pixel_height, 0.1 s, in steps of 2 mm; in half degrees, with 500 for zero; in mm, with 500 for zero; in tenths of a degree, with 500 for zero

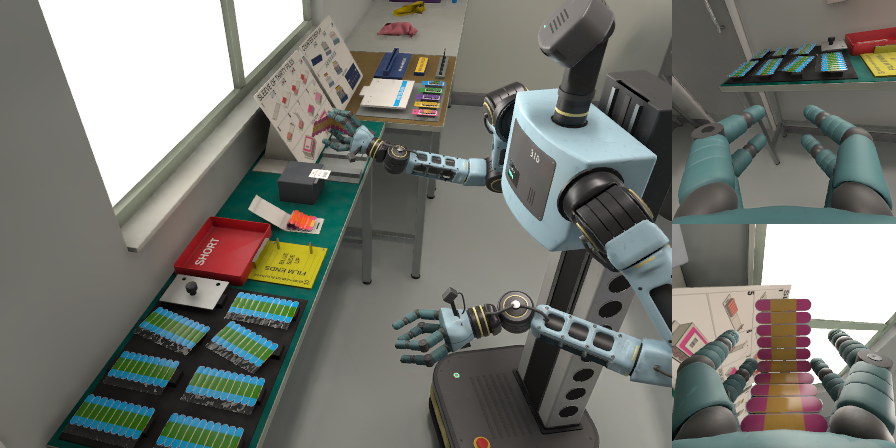R -35 692 1409, -84 -30 45, 18 -94 -28, 92, tips 19 -54 131, 19 54 131, -19 39 132, -19 -39 132. L 106 800 673, -95 30 -4, 2 17 98, 40, tips 19 28 131, 19 -28 131, -19 -28 131, -19 28 131. Base. Camera 1675, -2 60 80, 100 3 0

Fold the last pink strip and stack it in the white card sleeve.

R331124493471488521501t500500500i500500500m500495500r500505500 L403340438500500500500t500501500i500500500m500500500r500500500
